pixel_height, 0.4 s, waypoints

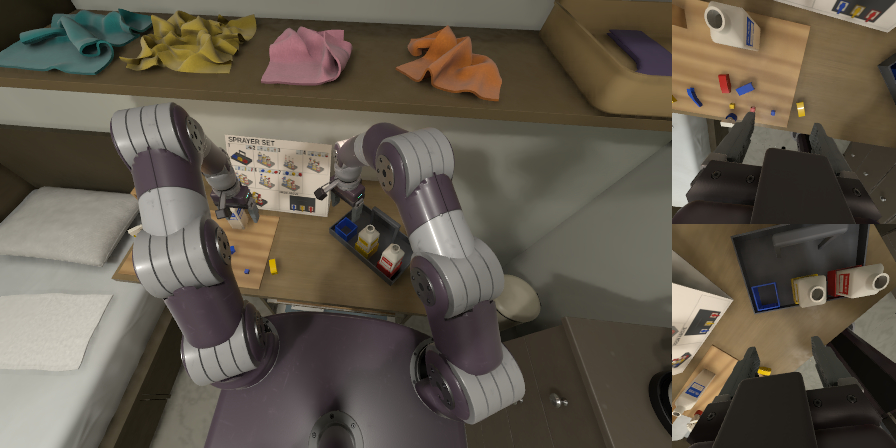R 30 643 477, -1 100 -1, 71 0 -70, 75. L -296 660 464, 0 100 0, 99 0 -11, 79. Base. Camera 904, 0 84 55, 100 0 0

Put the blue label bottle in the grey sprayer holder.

R344208261500500500500 L241215244500500500500 B501593500
